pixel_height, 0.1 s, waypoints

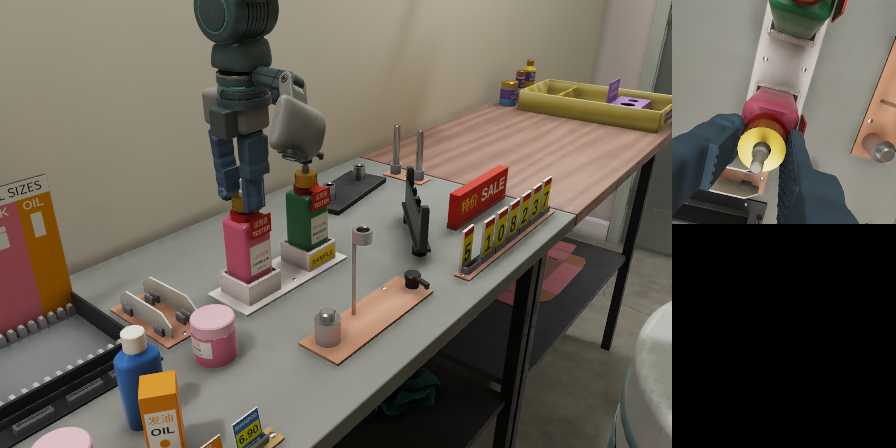R -117 320 745, 0 100 1, 74 0 -67, 32. Camera 474, 0 43 90, 100 1 0

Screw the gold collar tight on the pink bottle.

R240202152499605502488
